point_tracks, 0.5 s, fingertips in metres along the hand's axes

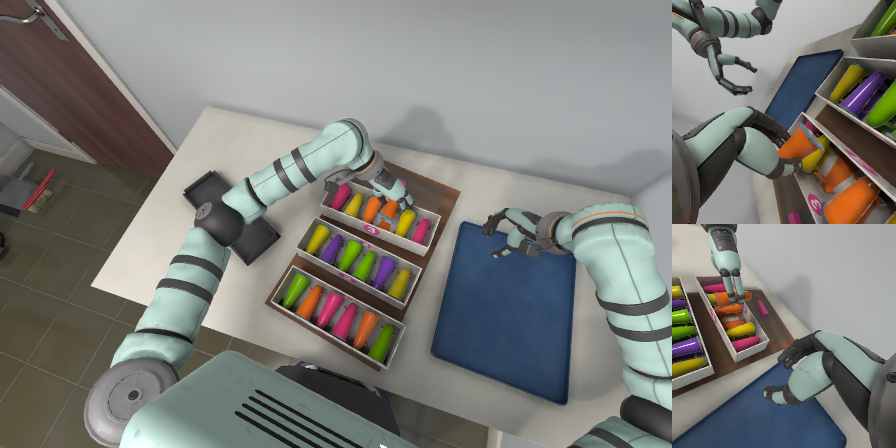R 302 35 593, -23 56 79, 1 -81 58, 38, tips 13 15 104, 18 64 105, 4 65 106. L 128 -43 702, 20 36 91, -85 -39 35, 24, tips 12 -21 104, 18 -57 105, 3 -57 105. Base. Camera 760, -5 -42 -91
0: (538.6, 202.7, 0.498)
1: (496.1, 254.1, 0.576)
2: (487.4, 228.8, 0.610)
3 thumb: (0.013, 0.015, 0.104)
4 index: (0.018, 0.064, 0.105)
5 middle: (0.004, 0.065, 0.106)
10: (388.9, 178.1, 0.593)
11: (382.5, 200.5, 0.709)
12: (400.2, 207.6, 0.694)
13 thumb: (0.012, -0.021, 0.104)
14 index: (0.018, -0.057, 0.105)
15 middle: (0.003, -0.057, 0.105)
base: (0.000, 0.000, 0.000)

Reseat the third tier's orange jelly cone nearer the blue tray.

0: (505.8, 147.7, 0.542)
1: (463.5, 205.8, 0.590)
2: (451.2, 187.1, 0.630)
5 middle: (0.004, 0.065, 0.105)
10: (384.4, 188.5, 0.560)
11: (392.3, 198.0, 0.675)
12: (402.9, 205.6, 0.664)
13 thumb: (0.014, -0.031, 0.101)
14 index: (0.017, -0.049, 0.103)
15 middle: (0.003, -0.055, 0.104)
